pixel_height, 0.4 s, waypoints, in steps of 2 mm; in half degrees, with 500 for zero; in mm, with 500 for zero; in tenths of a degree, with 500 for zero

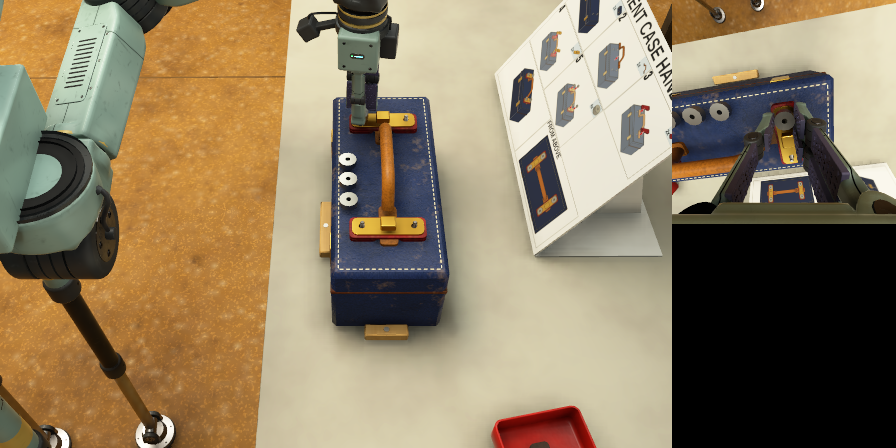R 27 669 748, 0 100 0, 17 0 99, 22. Base. Camera 1639, -1 78 62, 100 1 0

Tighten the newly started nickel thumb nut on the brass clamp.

R359105485500500500515
